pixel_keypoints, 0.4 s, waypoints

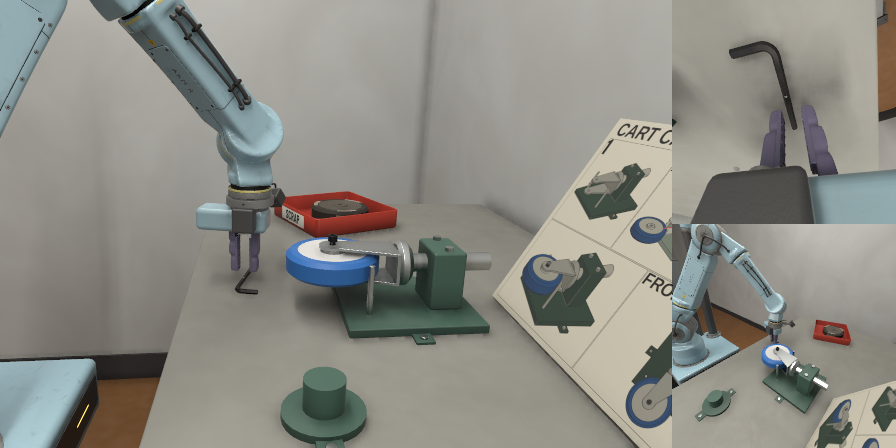R -132 59 807, -4 96 27, -99 -7 9, 17. Base. Camera 305, 4 -96 -27

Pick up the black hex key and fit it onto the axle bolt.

R413455506425569505401567505 B500500500
